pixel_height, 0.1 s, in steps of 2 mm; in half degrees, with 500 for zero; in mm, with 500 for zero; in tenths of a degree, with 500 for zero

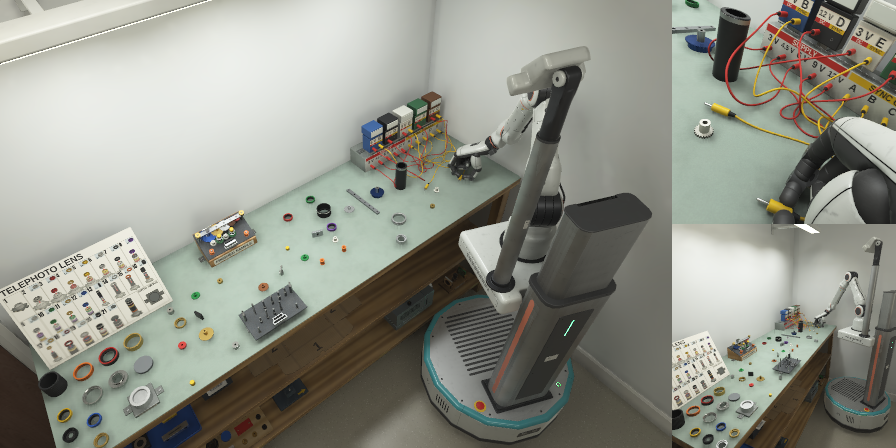R 462 1294 1489, -14 97 -19, -80 0 60, 0, tips 25 54 152, 26 80 155, 9 63 90, -14 59 80, -31 59 73. Base. Camera 2110, -5 72 69, 100 7 0

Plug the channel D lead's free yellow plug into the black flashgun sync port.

R460177410500500500500t500508497i501493496m500501499r500502499l501500500 B500500500
